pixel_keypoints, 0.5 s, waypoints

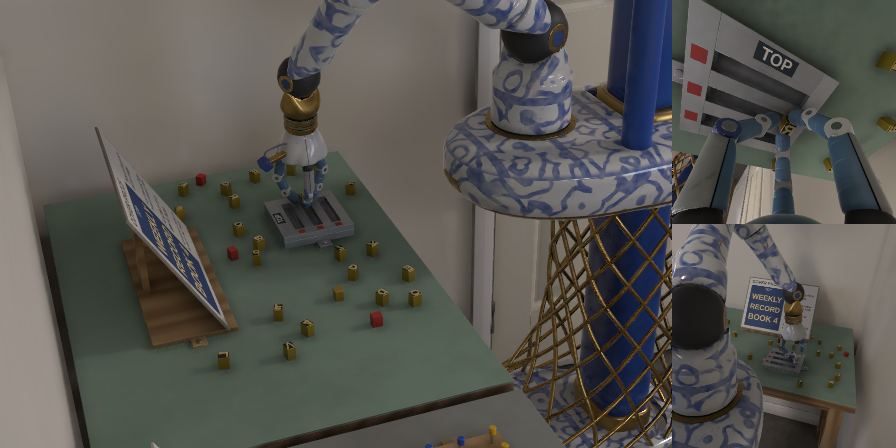R -59 -50 2009, 2 80 59, -27 -57 78, 15, tips 0 -14 145, 15 7 146, -15 7 146. Base. Camera 990, -5 -87 -50

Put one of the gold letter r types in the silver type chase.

R465376500469467499464448501t500494501i502503500m497503500
